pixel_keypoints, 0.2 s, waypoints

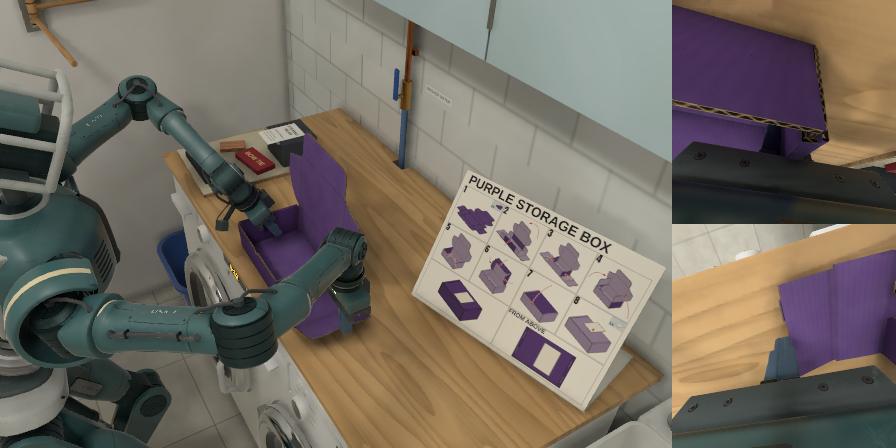R 20 205 1263, 1 79 61, -47 -54 70, 0. L -149 13 1548, 44 54 72, -47 -54 70, 9. Base. Camera 980, 0 -79 -61

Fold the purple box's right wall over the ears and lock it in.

R512605506515675504508663507 L412471505437508503440514506
